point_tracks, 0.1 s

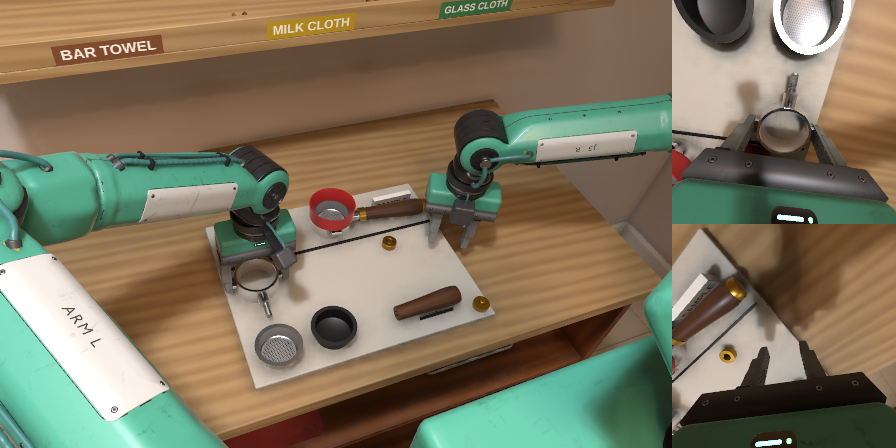R 192 23 968, -7 68 73, 99 15 -4, 44. L -126 85 901, -9 68 72, -93 20 -30, 81. Base. Camera 759, 8 -68 -73
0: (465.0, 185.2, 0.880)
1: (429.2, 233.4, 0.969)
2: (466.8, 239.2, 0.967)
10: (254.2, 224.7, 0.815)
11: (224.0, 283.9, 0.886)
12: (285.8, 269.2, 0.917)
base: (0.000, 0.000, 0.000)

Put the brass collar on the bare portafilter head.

0: (462.0, 183.8, 0.879)
1: (426.5, 232.2, 0.968)
2: (464.2, 238.0, 0.965)
10: (254.6, 222.1, 0.811)
11: (227.4, 281.0, 0.884)
12: (283.2, 267.8, 0.912)
base: (0.000, 0.000, 0.001)
